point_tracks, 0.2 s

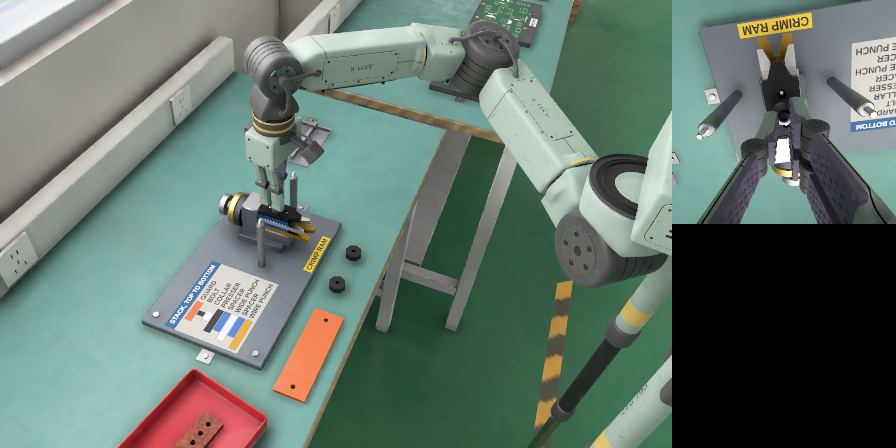R -105 -49 1000, -6 70 71, -50 60 -63, 8. Base. Camera 806, 6 -70 -71
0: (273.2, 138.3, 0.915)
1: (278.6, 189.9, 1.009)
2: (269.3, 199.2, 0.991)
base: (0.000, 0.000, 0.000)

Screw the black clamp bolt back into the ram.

0: (274.8, 137.8, 0.918)
1: (282.3, 191.8, 1.008)
2: (268.6, 196.1, 0.998)
